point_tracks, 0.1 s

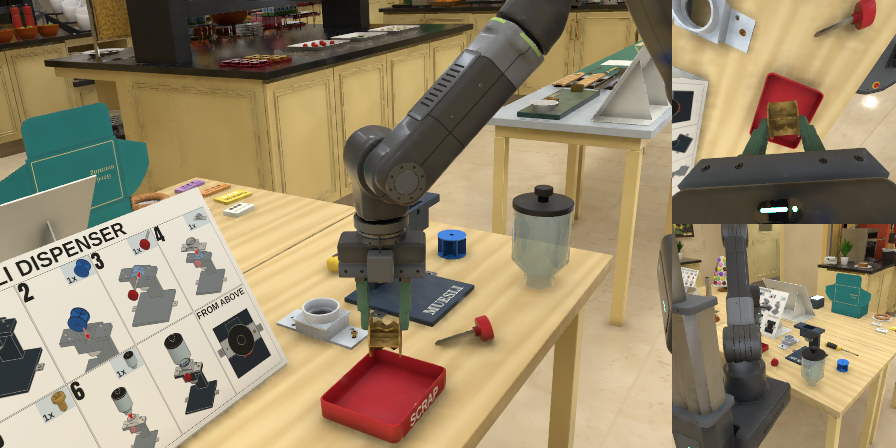R 66 128 903, 6 93 37, 99 -1 -14, 41. Base. Camera 1325, -6 -93 -36
0: (380.7, 236.3, 0.859)
1: (361.4, 317.8, 0.907)
2: (406.7, 318.4, 0.899)
base: (0.000, 0.000, 0.000)

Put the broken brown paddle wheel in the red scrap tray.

0: (379.6, 250.4, 0.847)
1: (363.4, 332.8, 0.894)
2: (402.1, 333.0, 0.887)
